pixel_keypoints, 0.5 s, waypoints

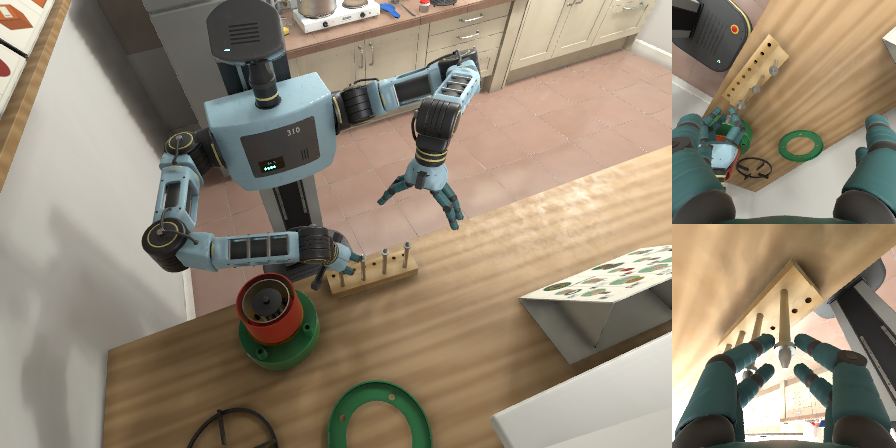R 18 99 928, 29 25 93, -87 -33 36, 19, tips 18 -17 132, 19 18 131, -19 19 131, -19 -19 131. L 187 -29 785, 0 75 67, 87 33 -37, 112, tips 19 85 120, 19 -85 120, -19 -85 120, -19 85 120. Base. Camera 1650, -9 -62 -78

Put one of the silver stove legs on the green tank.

R492543502510557504501552499t500506499i500495500m500491500r500509500 L591411498610494499554465499i500500500m500500500r500500500 B500500500
